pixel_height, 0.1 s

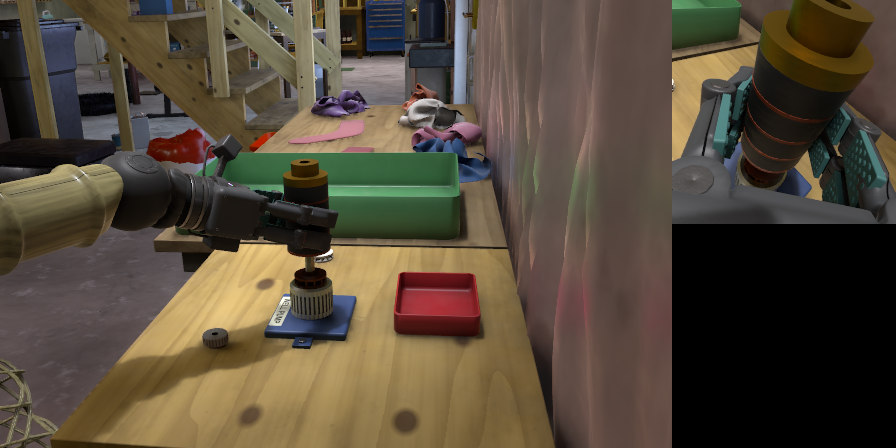R -46 280 825, 81 35 47, 51 0 -86, 54. Base. Camera 418, -1 33 95, 100 4 0

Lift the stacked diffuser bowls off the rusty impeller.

R306193176500500500490 B500500500
